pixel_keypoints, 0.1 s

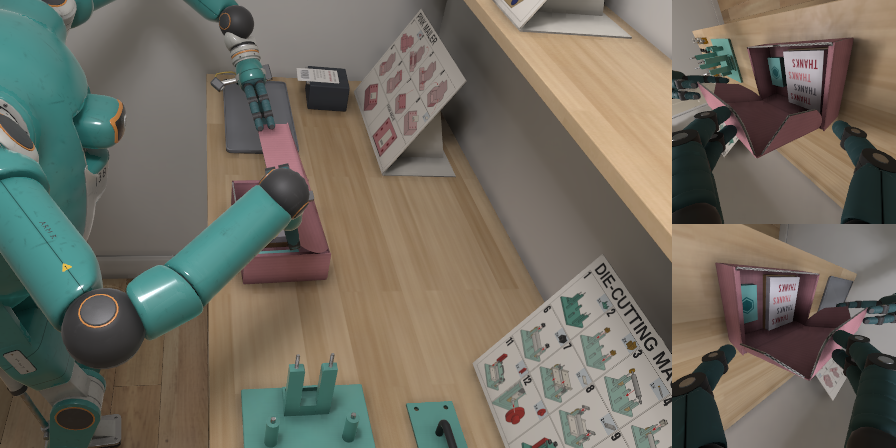R -88 -27 1167, -6 6 100, -22 -97 5, 108, tips 0 -64 146, 12 61 147, -12 63 146. L -145 -192 1368, 26 96 -7, -8 9 99, 110, tips 0 64 146, 12 -66 146, -12 -62 147. Base. Camera 1723, 13 -78 -62

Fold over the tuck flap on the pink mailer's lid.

R458468499463518505447416493t500500500i500497501m500500500 L422274506437368495433338500t500500500i500506501m500499500
